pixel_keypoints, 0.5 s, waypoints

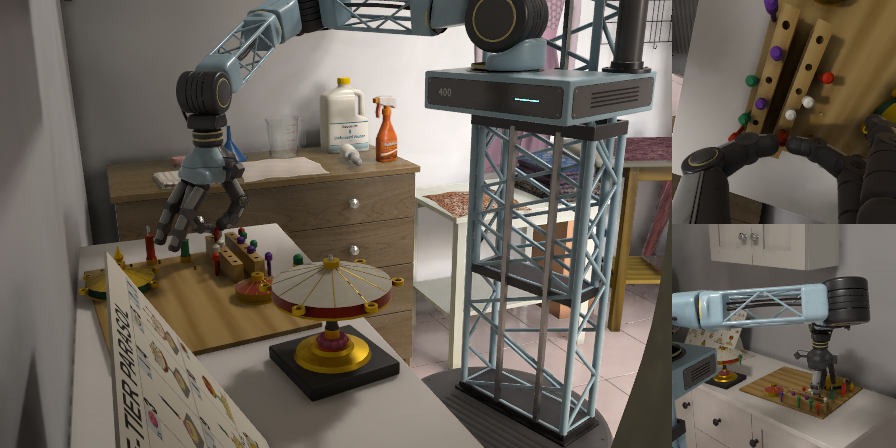R -248 12 1343, 2 95 30, -73 21 -64, 7, tips 0 -18 158, 30 109 169, 0 12 160, -30 106 171. Base. Camera 1283, -2 -95 -30

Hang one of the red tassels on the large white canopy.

R384383439393473440385476442t500503499i500496502m500497499r500499500
